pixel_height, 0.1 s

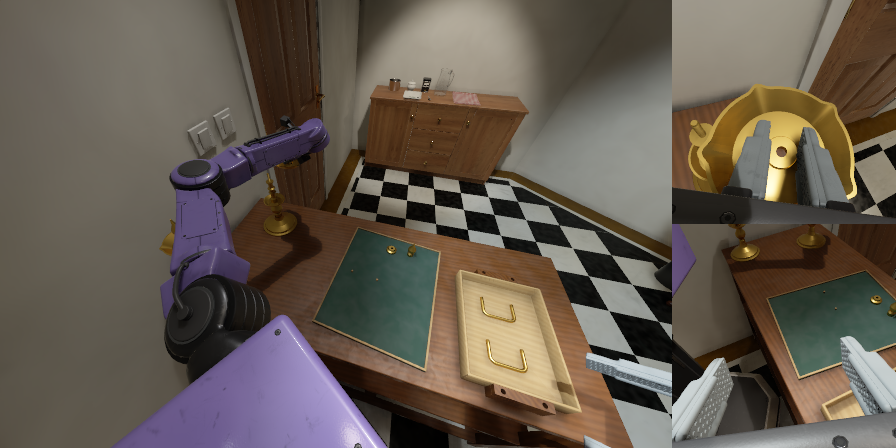R 334 363 32, -65 55 52, 58 -8 81, 94. L -176 429 748, -54 65 54, 70 0 71, 25. Base. Head 48 46. Camera 733, 0 72 69, 100 0 0

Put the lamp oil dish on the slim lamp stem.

R598403370500500500500 L276161304500500500475
